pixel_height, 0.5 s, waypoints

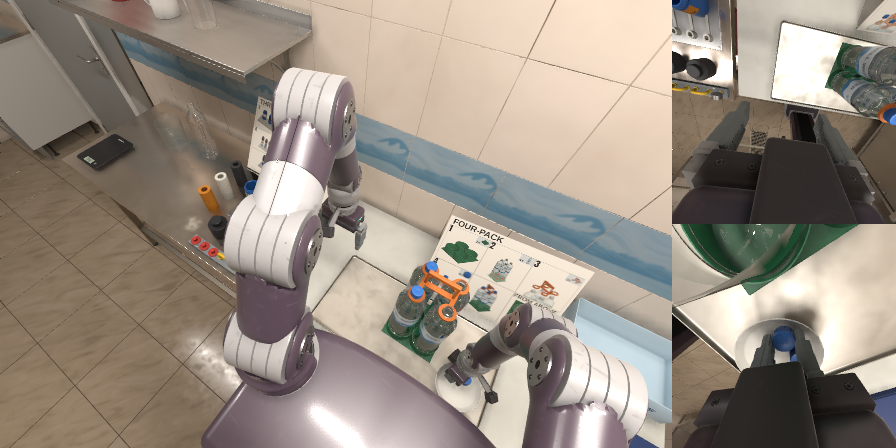R 362 1033 185, 0 100 0, 81 0 59, 31. L 17 684 462, 1 100 1, 83 0 -56, 94. Base. Camera 1062, 0 81 59, 100 0 0

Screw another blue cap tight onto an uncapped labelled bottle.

R479359221500439499469 L342234378500500500501 B500500500
